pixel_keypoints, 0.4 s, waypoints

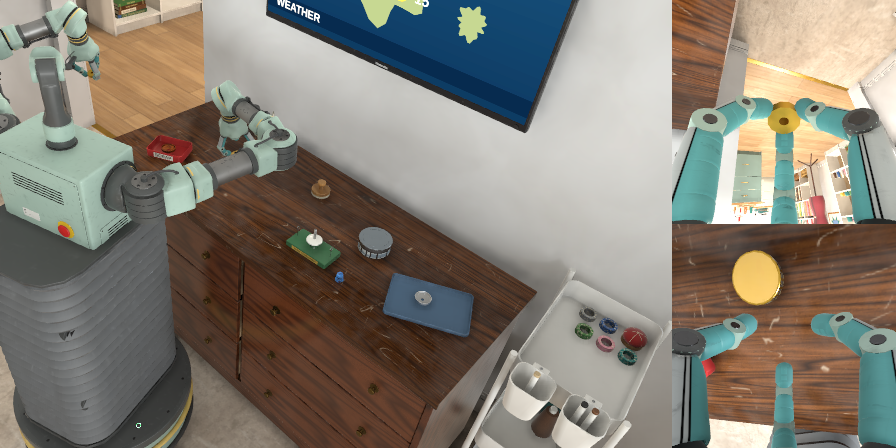R -319 -253 1914, -2 48 88, 20 86 -47, 55, tips 0 -36 147, 31 18 147, -31 18 147. L -813 -504 1965, -10 47 88, -97 14 -18, 24, tips 0 20 147, 17 -10 146, -18 -10 147. Base. Camera 1216, 12 -75 -65

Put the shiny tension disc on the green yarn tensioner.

R426357479430380480436406478t500500500m500500500 L247234500252274501262272499t499490496i490506495m513507494 B500500500
